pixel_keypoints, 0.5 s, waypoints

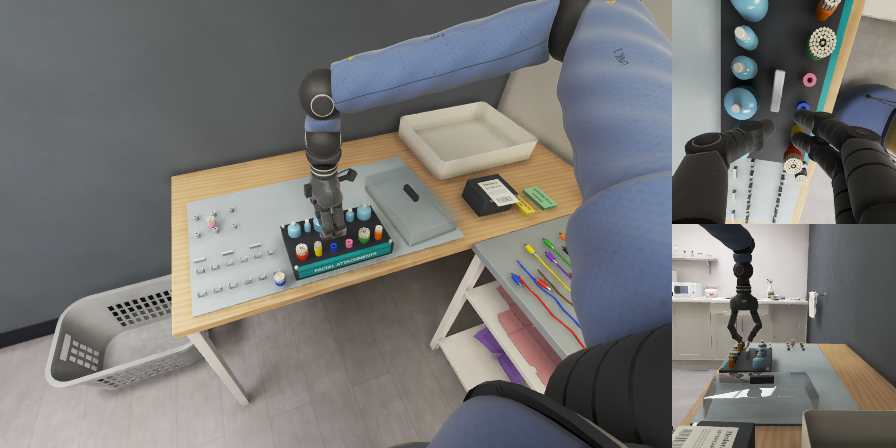R -28 3 859, -1 68 74, 42 67 -61, 20, tips 0 -22 176, 15 21 178, -15 21 178. Camera 757, 0 -68 -73

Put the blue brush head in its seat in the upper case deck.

R442493431444537433453548443t500501500i500499500m500500500
